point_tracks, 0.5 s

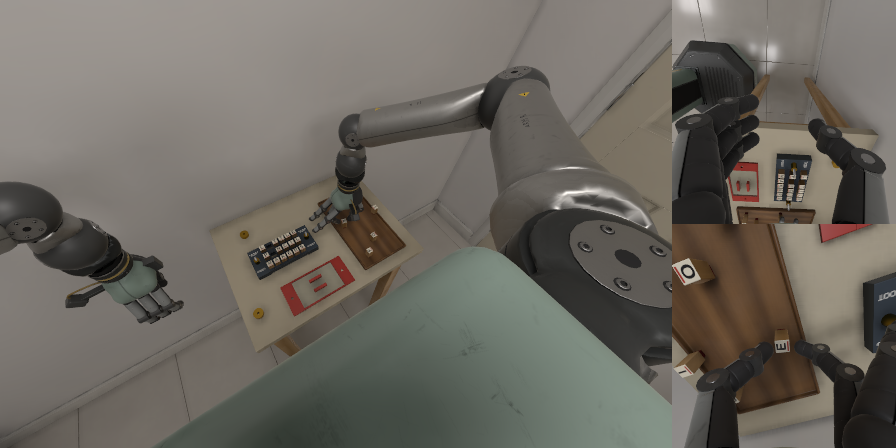R 26 -17 793, -5 58 81, -95 23 -22, 22, tips 0 -21 145, 23 101 131, 0 19 146, -23 100 132. L -388 160 557, 0 56 83, -52 -71 48, 52, tips 0 35 145, 23 -34 147, 0 -34 147, -23 -34 147. Base. Head -31 56. Camera 1500, 0 -56 -83
0: (346.2, 192.3, 0.695)
1: (349.1, 216.3, 0.798)
2: (336.9, 219.2, 0.789)
3: (0.000, -0.021, 0.145)
4: (0.023, 0.101, 0.131)
5: (0.000, 0.019, 0.146)
6: (-0.023, 0.100, 0.132)
10: (125.6, 273.0, 0.458)
11: (160.0, 281.0, 0.575)
12: (165.8, 308.0, 0.540)
13: (0.000, 0.035, 0.145)
14: (0.023, -0.034, 0.147)
15: (0.000, -0.034, 0.147)
16: (-0.023, -0.034, 0.147)
base: (0.000, 0.000, 0.000)
head: (-0.548, 0.972)

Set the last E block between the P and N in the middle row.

0: (346.3, 194.3, 0.703)
1: (348.9, 217.8, 0.805)
2: (337.2, 220.6, 0.796)
3: (0.000, -0.019, 0.145)
4: (0.023, 0.103, 0.129)
5: (0.000, 0.017, 0.146)
6: (-0.023, 0.103, 0.128)
10: (125.7, 272.9, 0.458)
11: (160.1, 281.0, 0.575)
12: (165.9, 307.9, 0.540)
14: (0.023, -0.034, 0.146)
15: (0.000, -0.034, 0.146)
16: (-0.023, -0.034, 0.146)
